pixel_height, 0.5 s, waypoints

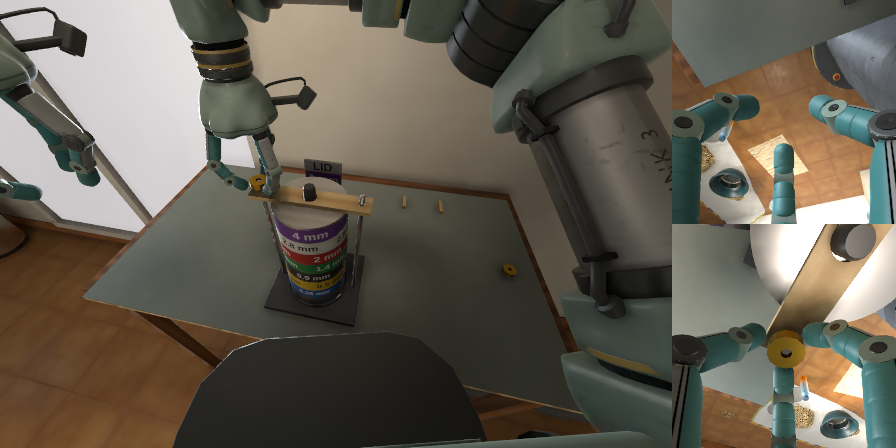R -124 239 320, 1 100 0, -24 0 -97, 33, tips 0 -24 146, 22 13 146, -21 12 146. L -322 170 238, 0 100 -1, 100 0 -4, 45, tips 0 30 147, 26 -15 147, -26 -15 147. Base. Head -3 47. Camera 538, 0 73 68, 100 0 0

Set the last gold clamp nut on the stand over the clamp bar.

R275163328500489500510t500495500i504503500m496503500 L087175359500451500501t500500500i500500500m500500500 B500500500 E499500
